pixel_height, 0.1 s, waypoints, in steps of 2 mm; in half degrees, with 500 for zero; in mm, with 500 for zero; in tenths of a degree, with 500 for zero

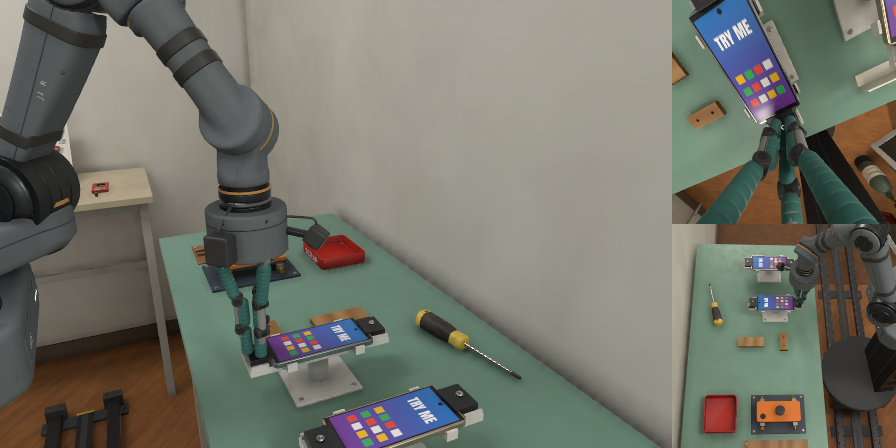R -116 373 587, -1 100 0, 62 0 -78, 8. Base. Camera 1307, -1 33 95, 100 2 0

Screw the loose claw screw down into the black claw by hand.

R255344466499533500492 B500500500
